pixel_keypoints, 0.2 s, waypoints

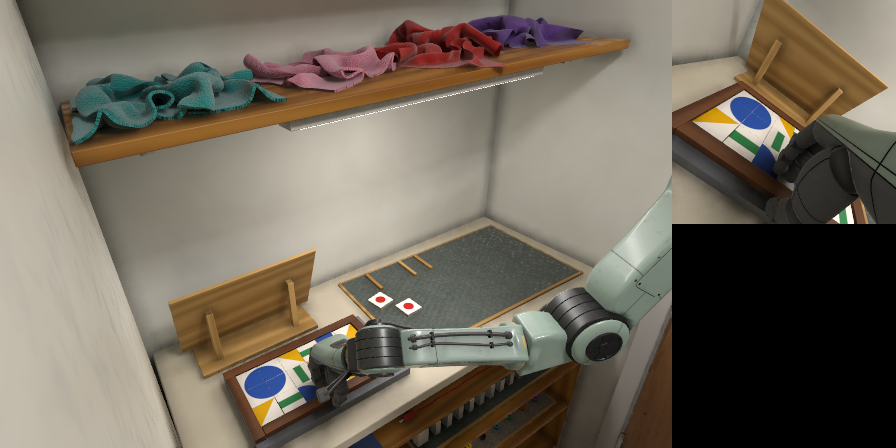R -11 340 884, 0 84 54, -51 -46 73, 30, tips 19 32 149, 31 81 150, 8 81 150, -14 49 79. Camera 769, -6 -88 -48

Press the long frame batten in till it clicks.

R493683497499756500488731495t500500501i500499500m500499500r500500500
